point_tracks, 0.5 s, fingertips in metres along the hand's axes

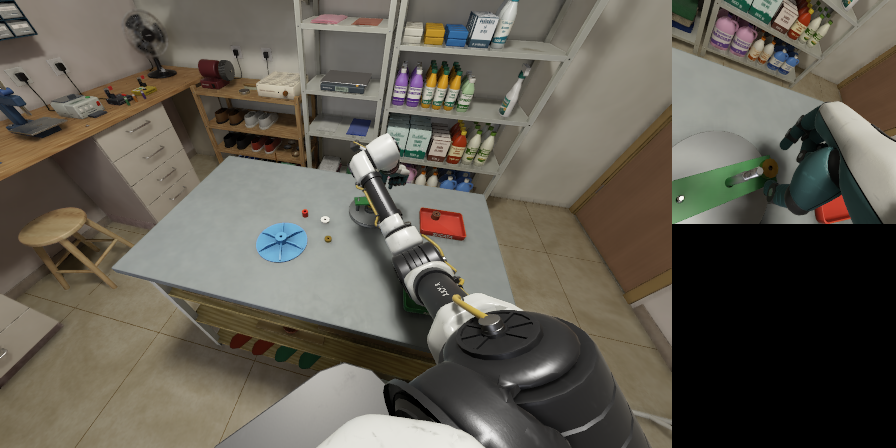R 174 -118 822, -1 69 73, 63 -56 54, 25, tips 15 20 124, 15 74 125, 6 45 71, -10 41 62, -22 40 56. Base. Head -33 45. Camera 1460, 1 -69 -73
0: (392.3, 157.7, 0.735)
1: (382.4, 191.8, 0.810)
2: (389.1, 185.6, 0.834)
3 thumb: (0.015, 0.020, 0.124)
4 index: (0.015, 0.074, 0.125)
5 middle: (0.006, 0.045, 0.071)
6 ring: (-0.010, 0.041, 0.062)
7 little: (-0.022, 0.040, 0.056)
base: (0.000, 0.000, 0.000)
head: (-0.576, 0.784)

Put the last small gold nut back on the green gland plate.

0: (375.9, 146.2, 0.658)
1: (367.9, 185.5, 0.732)
2: (373.2, 177.9, 0.759)
4 index: (0.015, 0.073, 0.125)
5 middle: (0.006, 0.044, 0.074)
6 ring: (-0.010, 0.040, 0.065)
7 little: (-0.021, 0.039, 0.059)
